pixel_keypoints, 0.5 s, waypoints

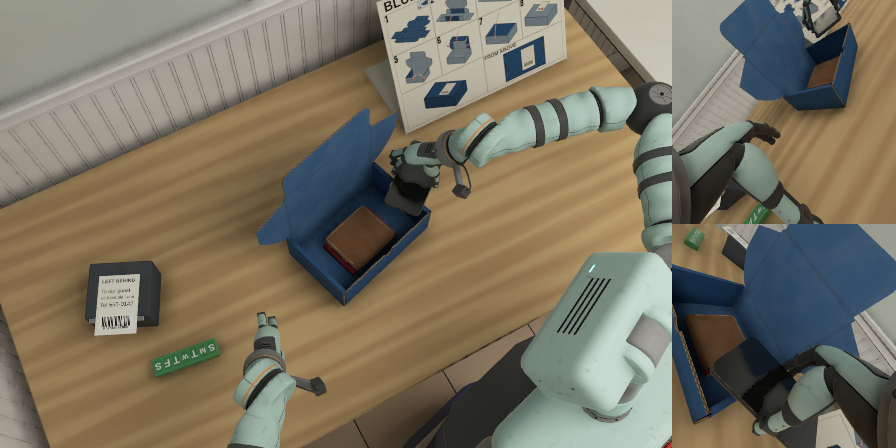R 152 -92 1349, 2 41 91, -91 -36 18, 68, tips 13 0 105, 18 81 107, 3 80 105. L -106 222 1211, 2 41 91, 20 89 -40, 81, tips 12 19 99, 18 -97 99, 4 -98 101. Base. Camera 1323, -2 -41 -91

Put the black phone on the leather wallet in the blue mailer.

R532440487545501487516466490t501525499i500486502m500489500 L431664500443735500433649500t500500500i500500500m500500500 B500500500
